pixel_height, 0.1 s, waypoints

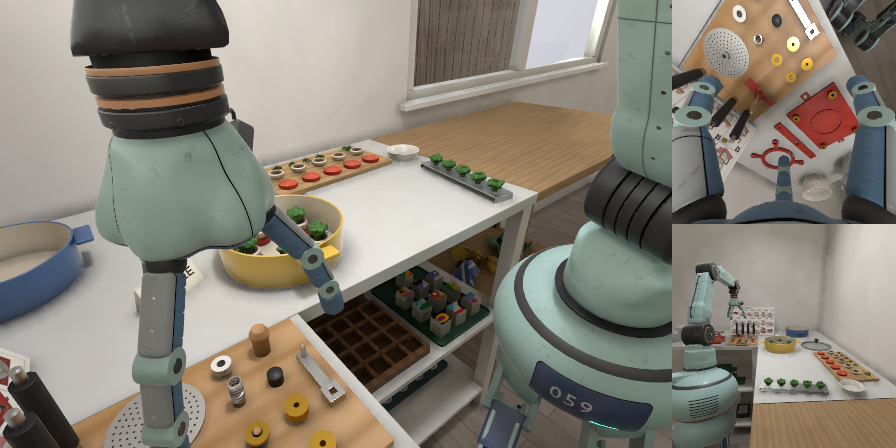R -86 190 188, 0 100 0, 82 0 -57, 142, tips 0 -82 147, 71 41 147, -71 41 147. Base. Camera 395, -2 48 88, 100 4 0

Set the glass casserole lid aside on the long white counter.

R232314205500500500487t500512500i490494500m510494500 B500500500
